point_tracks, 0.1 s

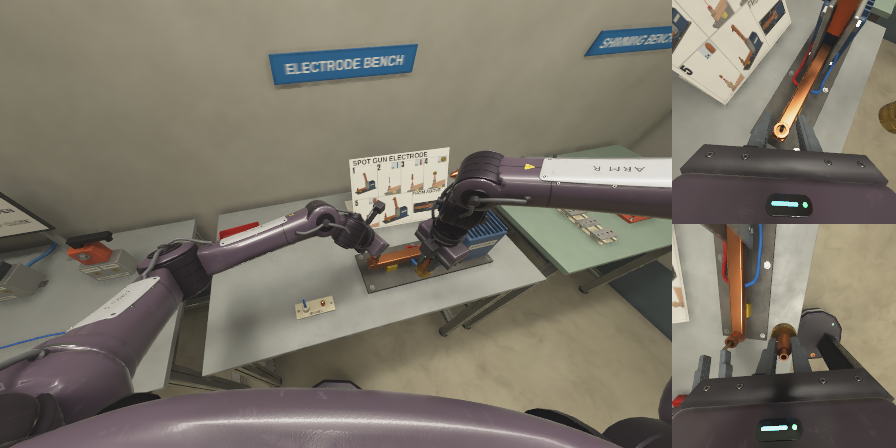R 237 102 585, 1 63 77, 46 69 -57, 19. L 131 55 695, 50 18 85, 62 60 -50, 36. Base. Head 2 50. Camera 765, 0 -64 -77
0: (442.6, 234.8, 0.492)
1: (420.8, 256.3, 0.596)
2: (431.1, 268.1, 0.574)
10: (361.9, 235.3, 0.593)
11: (383.9, 246.5, 0.681)
12: (371.0, 235.0, 0.708)
base: (0.000, 0.000, 0.000)
head: (0.032, 0.871)

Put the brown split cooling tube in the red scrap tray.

0: (442.7, 234.5, 0.492)
1: (423.2, 258.8, 0.590)
2: (428.6, 265.1, 0.578)
10: (361.6, 235.7, 0.594)
11: (383.8, 246.8, 0.681)
12: (370.9, 235.3, 0.709)
